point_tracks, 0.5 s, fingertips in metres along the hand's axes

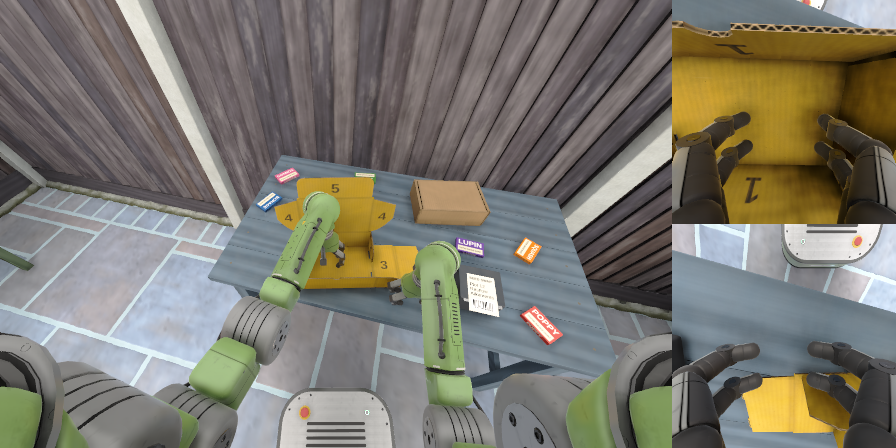R 219 219 768, 0 55 84, -100 2 -2, 46, tips 18 -31 131, 18 31 131, -18 32 131, -18 -32 131. L -39 118 839, -1 62 78, -100 2 -2, 75, tips 18 45 147, 18 -45 147, -18 -45 147, -18 45 147. Base. Head 0 52. Camera 1548, 0 -61 -79
0: (419.6, 282.0, 0.667)
1: (419.4, 295.9, 0.768)
2: (397.3, 296.4, 0.767)
3 thumb: (0.018, -0.031, 0.131)
4 index: (0.018, 0.031, 0.131)
5 middle: (-0.018, 0.032, 0.131)
6 ring: (-0.018, -0.032, 0.131)
10: (321.9, 237.9, 0.745)
11: (308.6, 259.3, 0.838)
12: (337.6, 258.7, 0.840)
13 thumb: (0.018, 0.045, 0.147)
14 index: (0.018, -0.045, 0.147)
15 middle: (-0.018, -0.045, 0.147)
16 ring: (-0.018, 0.045, 0.147)
base: (0.000, 0.000, 0.000)
head: (-0.001, 0.908)

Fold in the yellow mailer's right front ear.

0: (419.8, 281.8, 0.667)
1: (419.5, 295.7, 0.768)
2: (397.5, 296.2, 0.767)
3 thumb: (0.018, -0.032, 0.131)
10: (322.1, 245.3, 0.767)
11: (309.2, 265.2, 0.860)
12: (337.5, 264.5, 0.862)
14 index: (0.018, -0.045, 0.146)
15 middle: (-0.018, -0.045, 0.146)
16 ring: (-0.018, 0.045, 0.146)
